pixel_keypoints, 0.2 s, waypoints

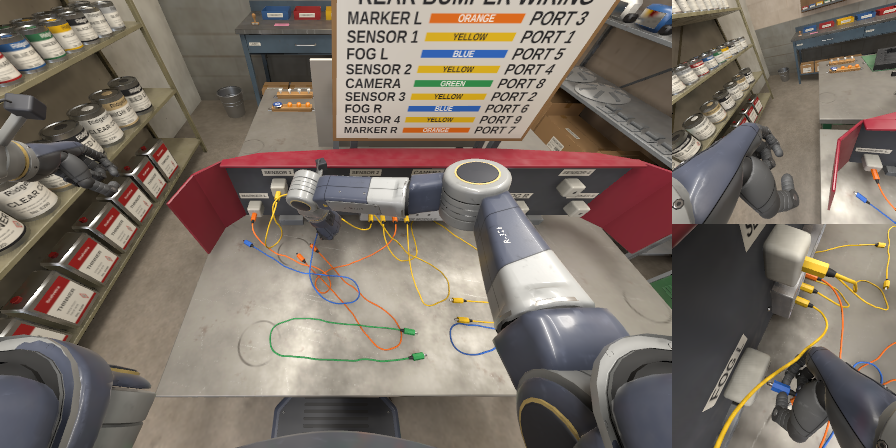R -56 2 708, -46 21 86, 86 34 37, 3, tips 19 34 106, 19 58 108, 6 46 62, -10 43 55, -22 42 50. L -446 -84 484, 32 42 85, 50 68 -53, 15, tips 18 -26 106, 17 -69 107, 6 -44 74, -10 -41 66, -22 -40 59. Base. Head 0 52. Camera 1435, 0 -61 -79

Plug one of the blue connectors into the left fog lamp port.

R499481508478496509483497504t501508496i501490495m500500501r500500500l501500501 L204375499t500500500i500499500m500500500r500500499l500500500 B500500500 E499500
